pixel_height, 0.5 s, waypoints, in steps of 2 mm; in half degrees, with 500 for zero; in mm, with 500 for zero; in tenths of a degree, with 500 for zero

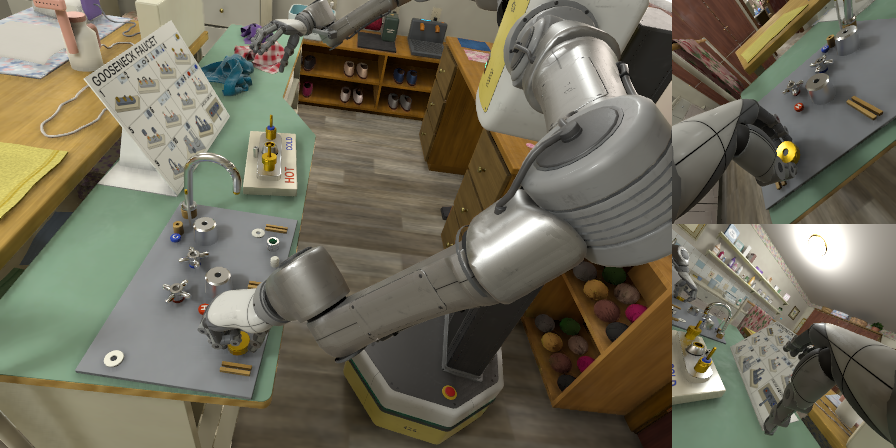R -132 448 1215, -40 79 -47, -52 -61 -59, 104, tips 9 -10 133, 25 112 135, 6 113 135, -11 113 131. L -87 603 379, 0 100 0, 98 0 -19, 30, tips 15 -27 134, 26 -73 136, 7 -73 135, -11 -44 62. Base. Camera 1479, 8 66 75, 99 -12 0

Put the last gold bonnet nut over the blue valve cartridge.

R271059516500500500500t500500500i500500500m500500500r500500500 L258270464500509500485t501483496i499510497m500507498r500498498 B500500500
